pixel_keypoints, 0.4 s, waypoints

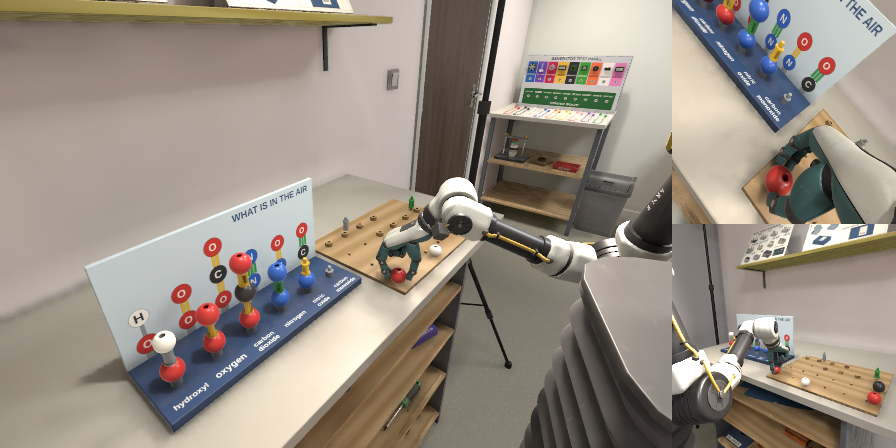R 145 114 828, 2 89 46, -93 -15 33, 32, tips 15 22 125, 24 69 126, 6 69 126, -10 40 66, -22 39 59. Base. Camera 520, -2 -89 -46

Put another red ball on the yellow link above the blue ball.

R564499497568569501554565494t503531490i498485495m499487494r500500496l501500497 B500500500
